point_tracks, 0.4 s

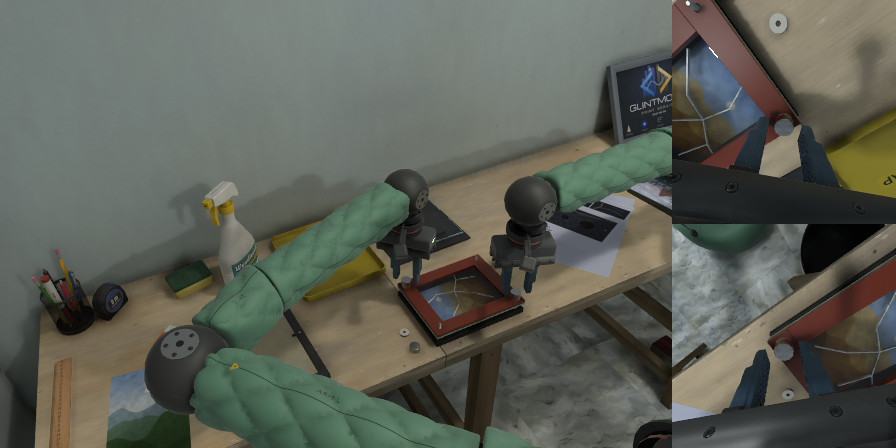R 362 126 1077, 9 80 60, -100 8 3, 33. L 148 106 1133, 9 80 60, -90 -19 39, 33. Camera 844, -9 -80 -60
0: (523.1, 238.8, 1.006)
1: (529.1, 284.6, 1.076)
2: (502.4, 286.6, 1.078)
10: (404.6, 228.3, 1.062)
11: (393.5, 270.5, 1.144)
12: (417.4, 276.1, 1.123)

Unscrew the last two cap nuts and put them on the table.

0: (522.1, 244.2, 1.013)
1: (520.0, 289.6, 1.085)
2: (510.0, 290.4, 1.086)
10: (404.5, 233.4, 1.070)
11: (400.8, 276.7, 1.146)
12: (409.7, 278.8, 1.138)
